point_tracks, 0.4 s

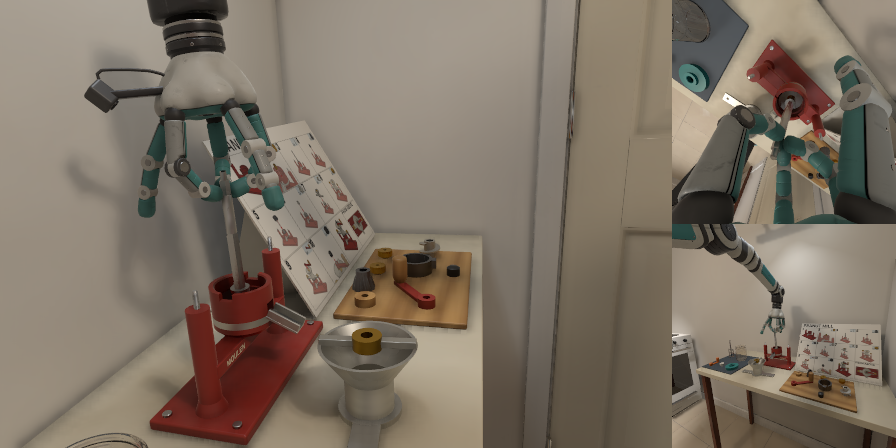R -123 -28 518, 14 97 18, 48 -22 85, 5, tips 0 -12 133, 89 -29 145, 4 6 129, -8 11 133, -89 -29 145. Base. Camera 320, -6 -96 -27
0: (201.8, 84.0, 0.497)
1: (214.3, 199.3, 0.508)
2: (230.2, 195.2, 0.529)
3: (0.000, -0.012, 0.133)
4: (0.089, -0.029, 0.145)
5: (0.004, 0.006, 0.129)
6: (-0.008, 0.011, 0.133)
7: (-0.089, -0.029, 0.145)
base: (0.000, 0.000, 0.000)

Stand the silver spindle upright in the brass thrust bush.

0: (205.7, 89.6, 0.506)
1: (217.1, 202.7, 0.515)
2: (229.9, 199.9, 0.532)
3: (0.000, -0.007, 0.130)
4: (0.089, -0.030, 0.145)
6: (-0.003, 0.003, 0.127)
7: (-0.090, -0.029, 0.145)
